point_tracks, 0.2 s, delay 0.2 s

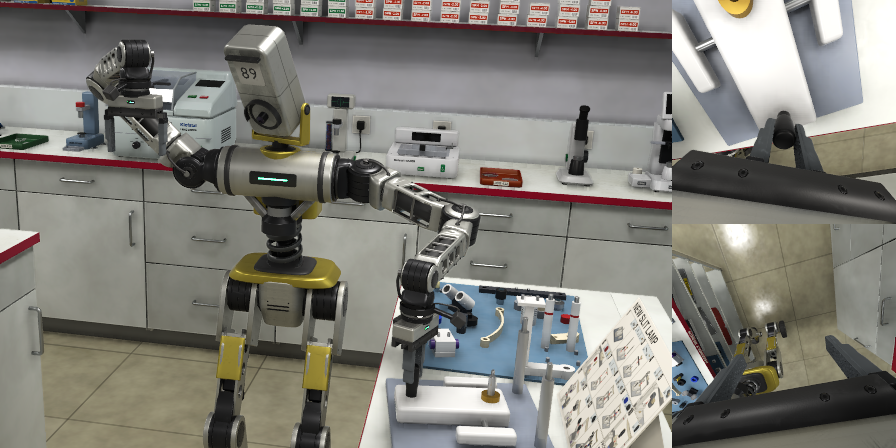R -448 -171 1828, -4 96 28, -98 -8 15, 110. L 155 302 1638, -4 96 28, -56 21 -80, 26. Base. Camera 846, 4 -96 -28
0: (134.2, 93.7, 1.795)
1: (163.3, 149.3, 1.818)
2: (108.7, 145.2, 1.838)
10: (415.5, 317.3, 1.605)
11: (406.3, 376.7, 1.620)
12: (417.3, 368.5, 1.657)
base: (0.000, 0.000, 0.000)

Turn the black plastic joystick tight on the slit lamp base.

0: (134.2, 93.7, 1.795)
1: (163.3, 149.2, 1.818)
2: (108.6, 145.2, 1.838)
10: (415.3, 317.2, 1.606)
11: (403.0, 372.5, 1.637)
12: (420.7, 372.4, 1.640)
